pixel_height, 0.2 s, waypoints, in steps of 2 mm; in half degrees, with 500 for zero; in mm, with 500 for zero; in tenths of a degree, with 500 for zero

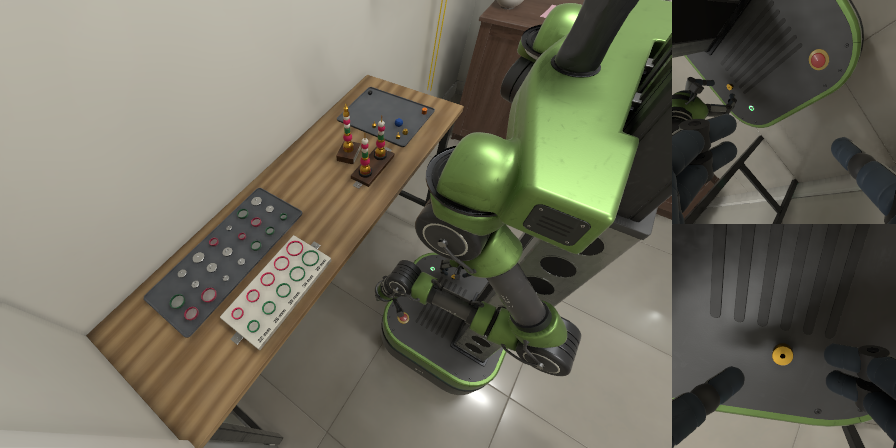R 403 1323 621, 0 100 0, -95 -1 32, 57, tips 0 -37 136, 12 36 138, -12 38 140. L 127 1062 437, 33 90 28, -91 38 -15, 71, tips 0 45 145, 12 -43 146, -12 -43 147. Base. Camera 1629, -7 82 56, 100 8 0

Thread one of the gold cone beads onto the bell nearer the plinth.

R455273151500500500470t500514494i500486493m500482491 L398292284500501501501t500500500i500500500m500500500 B500499500
